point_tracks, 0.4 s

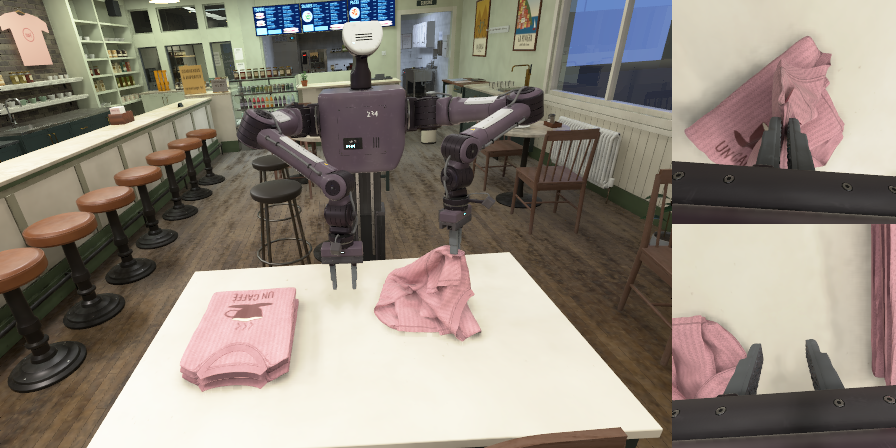R 24 169 1068, 7 94 32, -99 4 10, 43. L 339 71 1083, 7 96 29, -64 26 -72, 6. Base. Camera 752, -7 -91 -42
0: (340.9, 243.5, 1.030)
1: (354.8, 283.0, 1.065)
2: (332.3, 283.4, 1.072)
10: (455.0, 207.3, 1.049)
11: (452.3, 249.5, 1.074)
12: (456.1, 246.6, 1.093)
base: (0.000, 0.000, 0.000)

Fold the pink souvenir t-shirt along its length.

0: (360.7, 247.5, 1.032)
1: (373.6, 286.6, 1.069)
2: (351.1, 287.4, 1.072)
10: (455.3, 207.3, 1.049)
11: (452.7, 249.5, 1.075)
12: (456.2, 246.8, 1.092)
